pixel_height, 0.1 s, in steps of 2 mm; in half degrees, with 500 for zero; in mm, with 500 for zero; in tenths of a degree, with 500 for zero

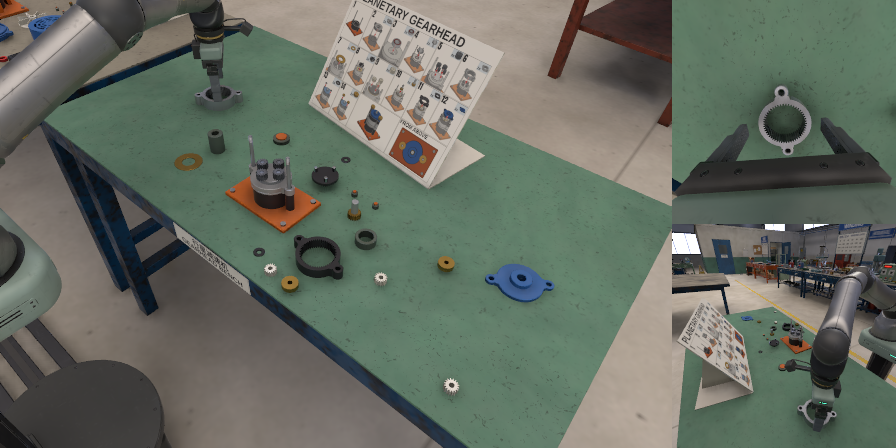R -279 640 1126, 0 100 0, 14 0 -99, 104. Base. Camera 1509, 2 71 71, 100 -3 0

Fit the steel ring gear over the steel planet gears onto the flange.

R217088429500499500500 B500500500
